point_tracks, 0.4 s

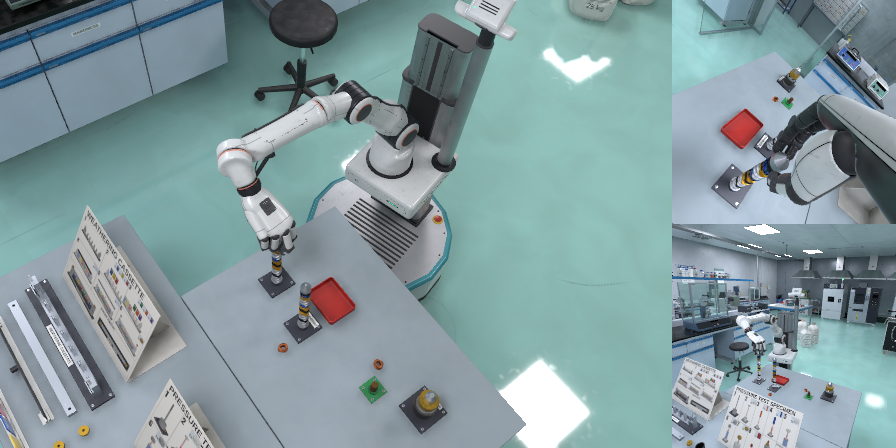R -169 43 1799, -9 55 83, 73 61 -32, 29, tips 21 39 177, 34 89 179, 9 91 178, -14 57 94, -30 55 85. Base. Camera 1805, 8 -54 -84
0: (275.6, 214.5, 1.700)
1: (269.0, 233.0, 1.807)
2: (281.2, 243.7, 1.792)
3: (0.021, 0.039, 0.177)
4: (0.034, 0.089, 0.179)
5: (0.009, 0.091, 0.178)
6: (-0.014, 0.057, 0.094)
7: (-0.030, 0.055, 0.085)
base: (0.000, 0.000, 0.000)

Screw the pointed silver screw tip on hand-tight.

0: (275.4, 214.9, 1.699)
1: (270.5, 234.0, 1.806)
2: (280.3, 242.5, 1.793)
3: (0.021, 0.044, 0.177)
4: (0.034, 0.085, 0.178)
5: (0.009, 0.084, 0.178)
7: (-0.030, 0.055, 0.084)
